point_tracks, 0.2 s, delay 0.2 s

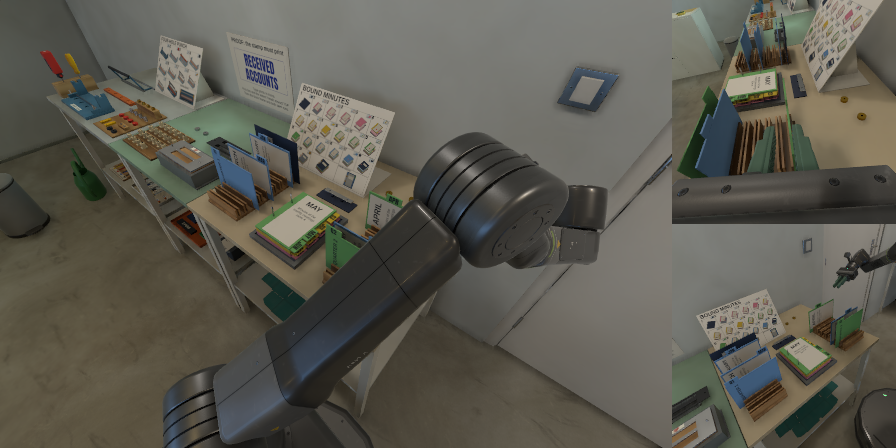R 270 -45 674, -68 -7 73, 66 -48 58, 18. Base. Head -44 45. Camera 1462, 0 -71 -71
0: (510.5, 204.5, 0.587)
1: (448.5, 207.2, 0.663)
2: (455.6, 199.8, 0.685)
base: (0.000, 0.000, 0.000)
head: (-0.773, 0.787)

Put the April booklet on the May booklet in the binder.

0: (503.2, 231.0, 0.635)
1: (446.4, 232.8, 0.712)
2: (452.9, 224.5, 0.734)
